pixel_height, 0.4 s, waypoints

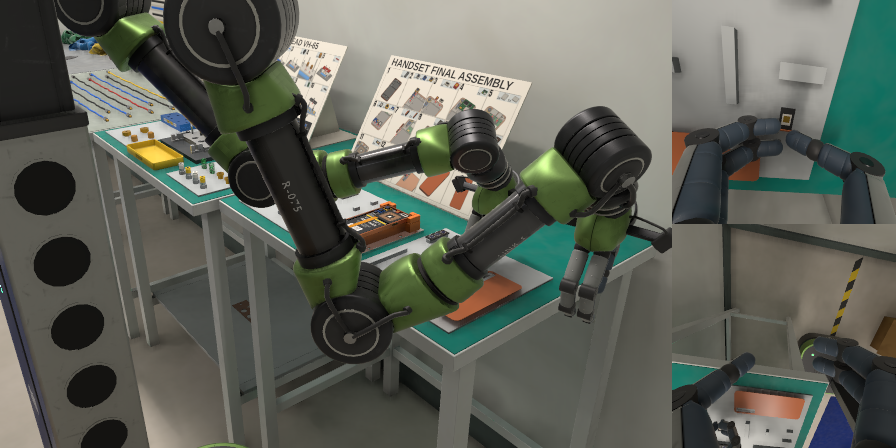R 324 434 671, 0 100 0, -62 0 -79, 60, tips 0 -39 137, 12 38 138, -12 37 139. L 263 504 933, 2 100 2, 78 -3 62, 3, tips 0 11 129, 12 -12 132, -12 -8 130. Base. Camera 527, -1 43 90, 100 2 0

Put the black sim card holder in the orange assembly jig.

R588300092500500500501t500500500i500500500m500500500 L423233028502497501497t500498499i500504498m500500500
